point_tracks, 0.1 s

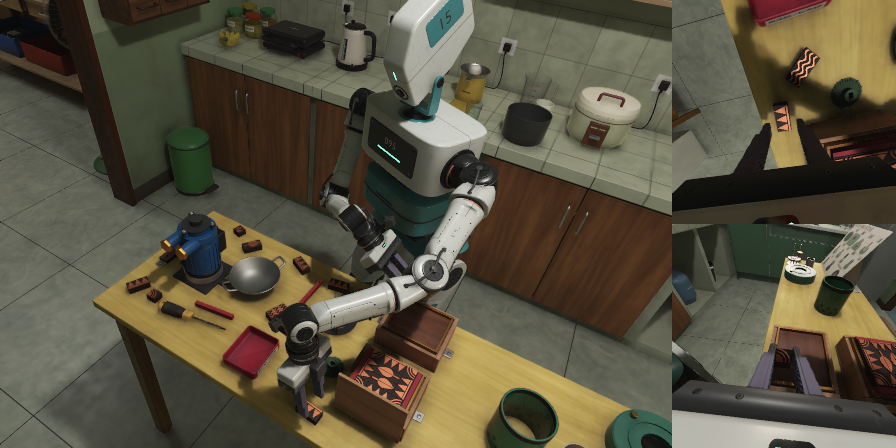R 213 179 1253, 66 75 10, -51 53 -68, 28. L -57 407 1061, 6 82 57, 57 -50 65, 47. Base. Camera 1056, 7 -76 -65
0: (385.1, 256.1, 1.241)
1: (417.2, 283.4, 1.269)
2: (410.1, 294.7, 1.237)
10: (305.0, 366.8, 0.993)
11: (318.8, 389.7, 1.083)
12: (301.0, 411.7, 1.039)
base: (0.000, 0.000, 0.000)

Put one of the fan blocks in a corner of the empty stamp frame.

0: (384.5, 256.1, 1.242)
1: (414.7, 286.5, 1.261)
2: (411.8, 291.3, 1.247)
10: (305.1, 366.8, 0.993)
11: (318.9, 389.6, 1.083)
12: (301.0, 411.6, 1.039)
